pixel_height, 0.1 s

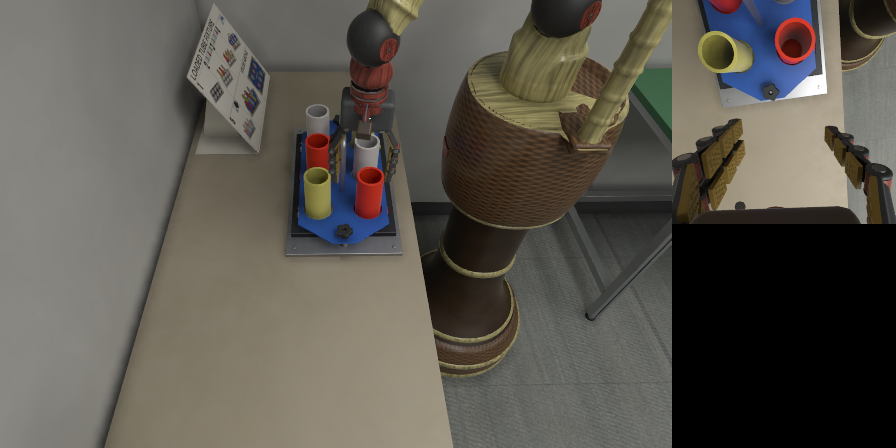R 57 614 643, -1 100 -1, 100 1 -8, 93. Base. Camera 895, 1 77 64, 100 -1 0

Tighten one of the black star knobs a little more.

R372167309500500499539 B500500500
